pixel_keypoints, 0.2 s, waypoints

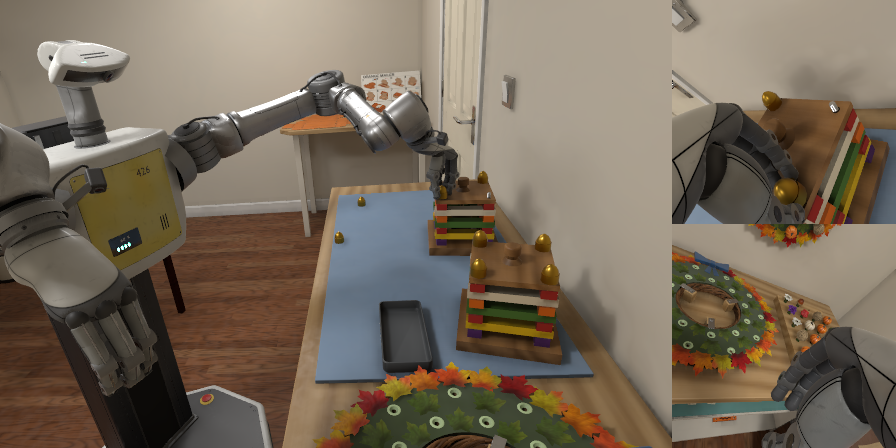R -223 141 452, 8 91 41, 79 20 -59, 30, tips 15 28 134, 25 73 135, 7 74 135, -11 74 132. L 257 -80 1049, 9 90 42, -73 34 -60, 20, tips 15 -32 134, 25 -69 136, 7 -68 136, -12 -64 132. Base. Camera 558, -8 -91 -42

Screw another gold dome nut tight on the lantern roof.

R252551500276685503301714497t500500500i500500500 L605377500600451507608448493t501486496i499509497m500505497r500500500 B500500500
